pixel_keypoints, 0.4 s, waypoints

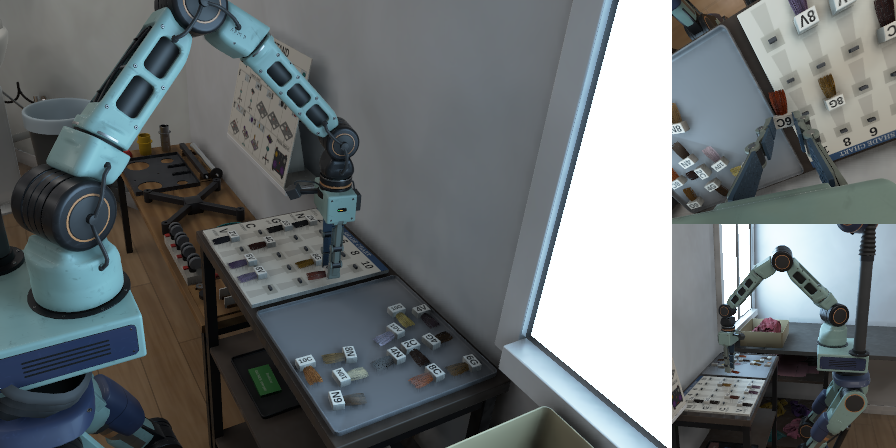R -11 83 1281, -5 87 48, -30 -48 83, 31. Base. Camera 760, 5 -87 -48

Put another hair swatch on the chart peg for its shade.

R460456554460531562456525542 B500500500
